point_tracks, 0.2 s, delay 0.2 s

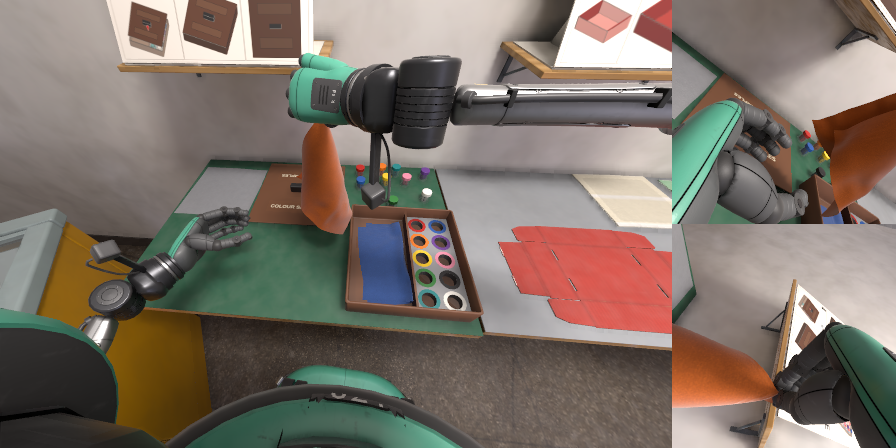R -31 -196 377, -3 -44 90, -99 -13 -9, 0, tips 11 42 124, 20 48 125, 3 52 126, -12 47 121, -28 49 110. L -194 3 469, 93 -16 33, 34 73 -59, 45, tips 15 -17 124, 21 -77 126, 4 -77 126, -13 -77 122, -28 -79 110. Base. Head 8 46. Camera 561, -1 -62 -78
0: (312.2, 104.8, 0.270)
1: (322.7, 107.8, 0.378)
2: (310.9, 105.8, 0.376)
3: (0.011, 0.042, 0.124)
4: (0.020, 0.048, 0.125)
5: (0.003, 0.052, 0.126)
6: (-0.012, 0.047, 0.121)
7: (-0.028, 0.049, 0.110)
10: (175.8, 235.0, 0.430)
11: (243.9, 236.5, 0.450)
12: (241.0, 213.7, 0.488)
13: (0.015, -0.017, 0.124)
14: (0.021, -0.077, 0.126)
15: (0.004, -0.077, 0.126)
16: (-0.013, -0.077, 0.122)
17: (-0.028, -0.079, 0.110)
base: (0.000, 0.000, 0.000)
head: (0.140, 0.803)

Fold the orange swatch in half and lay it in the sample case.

0: (308.2, 118.9, 0.281)
1: (320.0, 104.7, 0.379)
2: (308.2, 103.7, 0.378)
3: (0.017, 0.063, 0.117)
4: (0.019, 0.037, 0.120)
5: (0.004, 0.045, 0.123)
10: (175.6, 234.8, 0.430)
11: (243.7, 236.3, 0.450)
12: (240.9, 213.6, 0.488)
13: (0.015, -0.018, 0.124)
head: (0.141, 0.803)
